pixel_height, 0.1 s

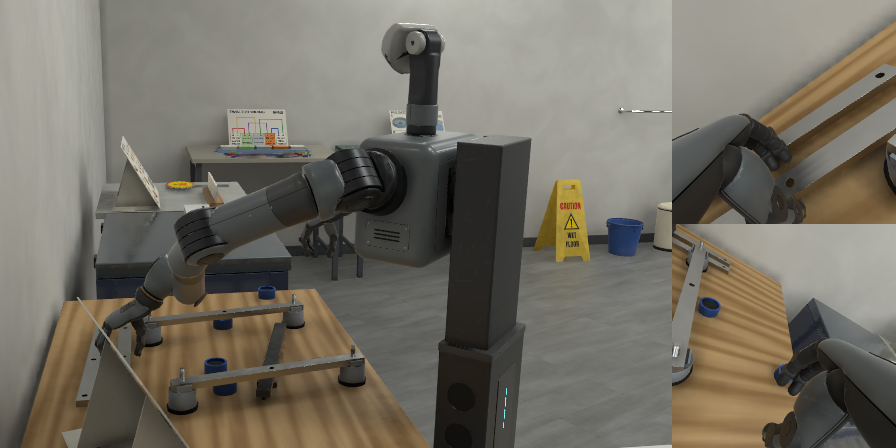R -33 546 2070, 0 100 0, -97 0 24, 44, tips 17 17 123, 26 77 124, 6 77 124, -15 77 121. L -473 684 1646, -1 100 7, 97 -1 24, 45, tips 16 -16 124, 26 -77 125, 6 -78 124, -15 -78 121. Base. Camera 712, 1 22 98, 100 -3 0

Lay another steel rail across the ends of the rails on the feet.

R318251166500500500499t500500500i500500500m500500500r500500500 L123354017500500500492t500495500i500505500m500503500r500505500 B500500500
